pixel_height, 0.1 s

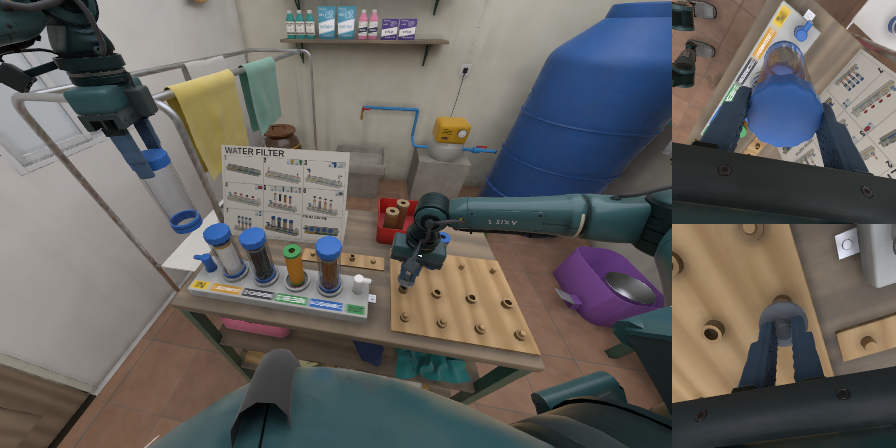R 184 483 339, -2 100 0, -96 -1 29, 14. L -325 183 367, 0 100 0, -24 0 97, 57. Base. Head -13 42. Camera 561, 0 67 74, 100 0 0

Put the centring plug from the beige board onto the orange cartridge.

R408261130500500500486 L151161378500500500490
